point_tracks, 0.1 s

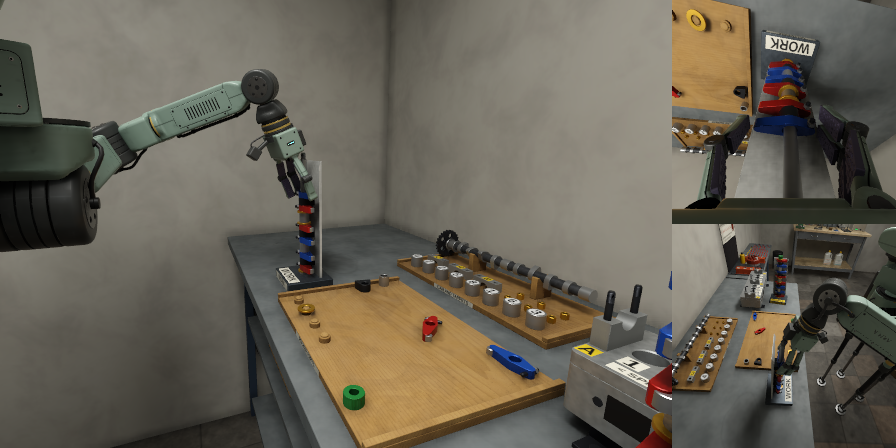R -79 -75 839, 32 87 38, -51 -18 84, 85. Base. Camera 327, 0 -98 -21
0: (282.3, 142.7, 0.794)
1: (311.6, 193.7, 0.795)
2: (292.4, 189.1, 0.884)
base: (0.000, 0.000, 0.000)

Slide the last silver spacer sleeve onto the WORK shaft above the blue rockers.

0: (279.6, 139.4, 0.790)
1: (309.0, 190.7, 0.791)
2: (290.0, 186.3, 0.879)
